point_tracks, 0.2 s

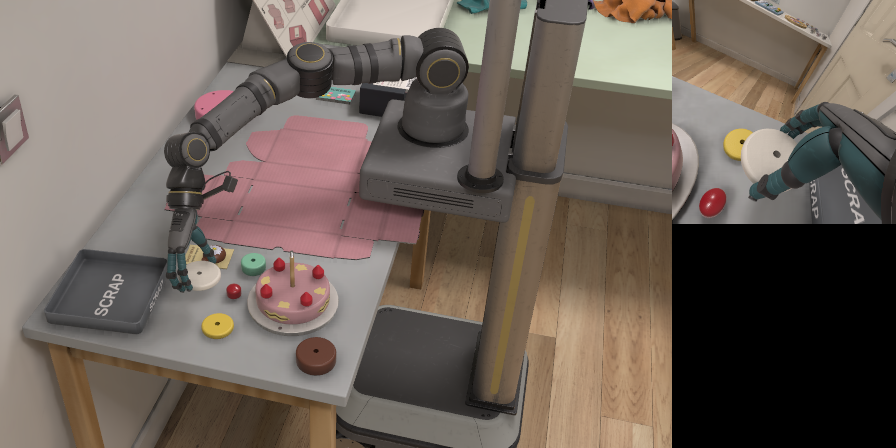R -245 86 1546, 30 83 47, -45 56 -70, 69, tips 13 -3 105, 17 77 105, 3 82 106. Base. Camera 1120, 1 -78 -62
0: (171.3, 214.9, 1.490)
1: (211.3, 256.6, 1.577)
2: (183.1, 286.5, 1.515)
3: (0.013, -0.003, 0.105)
4: (0.017, 0.077, 0.105)
5: (0.003, 0.082, 0.106)
base: (0.000, 0.000, 0.000)

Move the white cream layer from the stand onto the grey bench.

0: (170.1, 229.1, 1.528)
1: (206.5, 272.6, 1.608)
2: (182.2, 296.3, 1.557)
3: (0.013, 0.000, 0.105)
4: (0.017, 0.075, 0.106)
5: (0.003, 0.081, 0.105)
